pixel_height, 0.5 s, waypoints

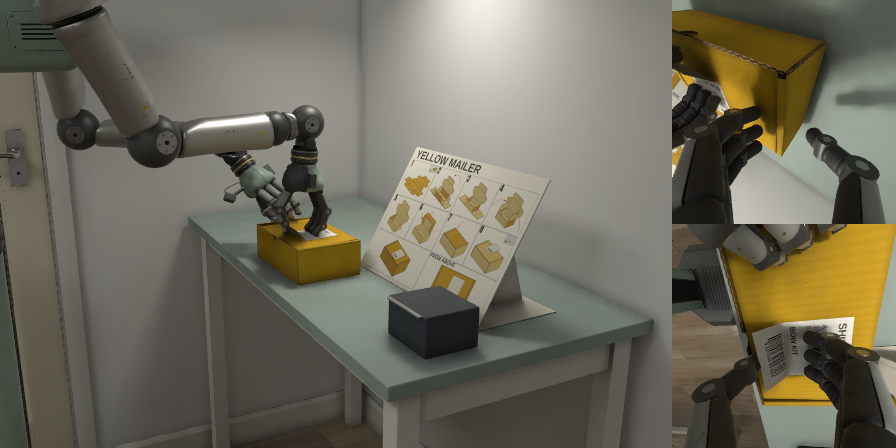R -83 427 1523, -8 100 -3, 90 9 43, 44, tips 0 -31 145, 23 30 146, 0 31 146, -23 31 146. L -127 441 1658, 61 77 -19, -39 50 77, 50, tips 0 35 145, 23 -34 146, 0 -32 147, -23 -33 147. Base. Camera 526, 0 27 96, 100 0 0

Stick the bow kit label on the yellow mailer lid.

R295227098500496499523t500488500i500511501m500512501r500511501 L283221076501500501501t500500500i500507500m500500500r500500500 B500500500
